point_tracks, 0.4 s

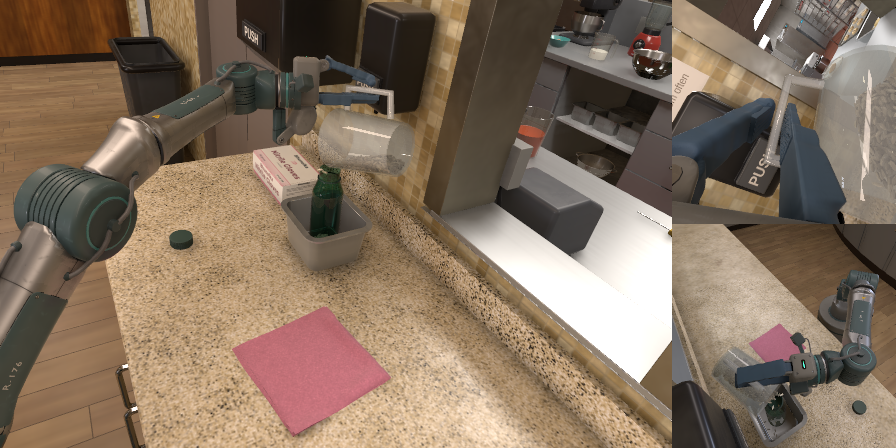R 67 -246 874, 99 1 12, -5 93 37, 13. Camera 668, 9 -82 -57
0: (307.1, 90.3, 0.859)
1: (371.4, 83.8, 0.867)
2: (370.0, 101.8, 0.880)

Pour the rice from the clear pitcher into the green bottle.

0: (295.4, 103.5, 0.837)
1: (360.0, 87.8, 0.837)
2: (360.9, 98.6, 0.848)
